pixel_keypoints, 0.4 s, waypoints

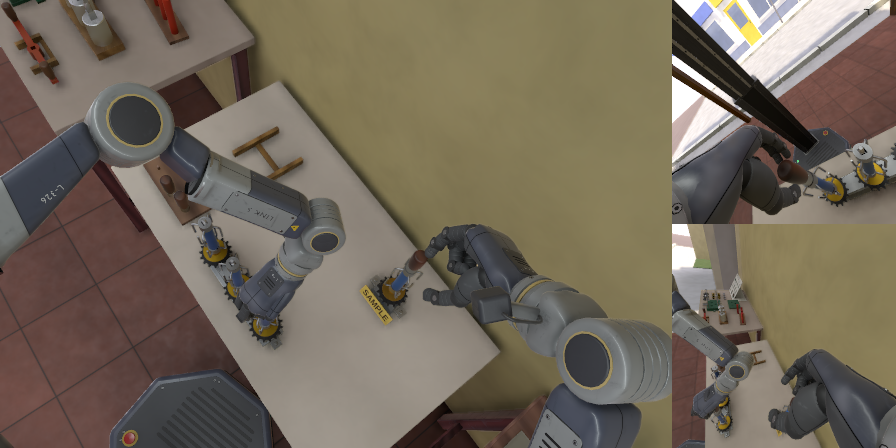R 119 59 593, -52 28 81, 12 -91 39, 24, tips 15 20 124, 15 74 125, 7 43 74, -10 40 66, -22 39 60. L -137 139 893, -10 38 92, 74 -59 33, 38, tips 17 -20 124, 24 -73 126, 6 -72 125, -10 -41 60, -22 -40 54. Base. Camera 1946, 10 -38 -92

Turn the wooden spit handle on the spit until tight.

R673534500593598498596542501t500500500i500499500m500500500r500500500l500500499 L422584500428589501422631499t499500500i500500500m500500500r500500505l500500505 B500500500
